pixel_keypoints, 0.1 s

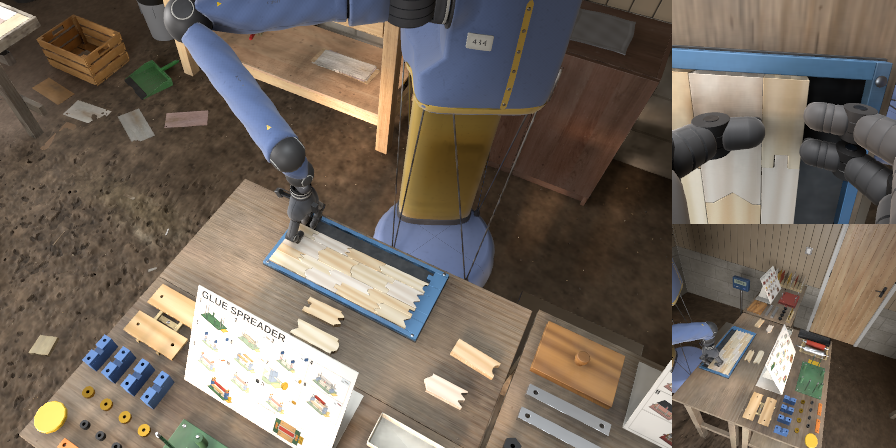R -94 18 1586, 1 58 81, 50 -71 50, 26, tips 0 -26 159, 15 23 160, -15 23 160. Base. Camera 1326, -1 -58 -81

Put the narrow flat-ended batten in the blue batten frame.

R466472500463517498473497501t500497500i500503500m500503500 B500500500
